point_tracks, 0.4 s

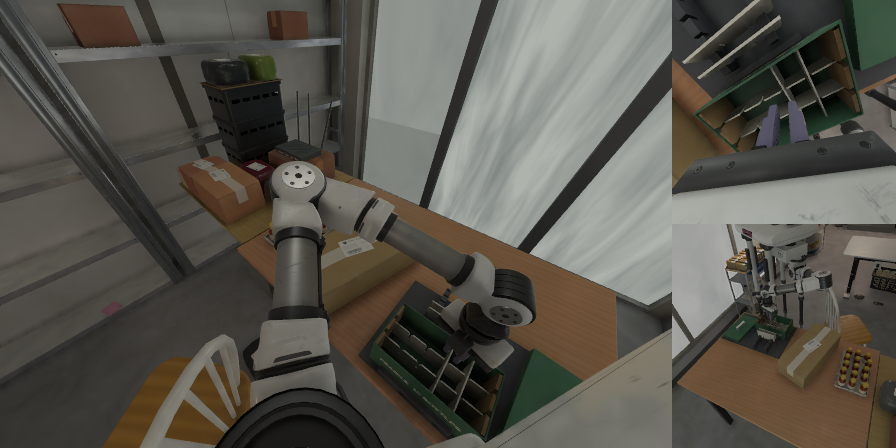R 255 277 483, 0 75 66, 51 57 -65, 14. Base. Head -21 41. Camera 668, 0 -75 -66
0: (476.1, 326.4, 0.404)
1: (446.5, 344.1, 0.494)
2: (459.8, 358.8, 0.472)
base: (0.000, 0.000, 0.000)
head: (-0.359, 0.722)

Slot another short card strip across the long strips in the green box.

0: (479.4, 311.7, 0.419)
1: (451.8, 330.5, 0.511)
2: (461.0, 346.0, 0.486)
head: (-0.356, 0.722)
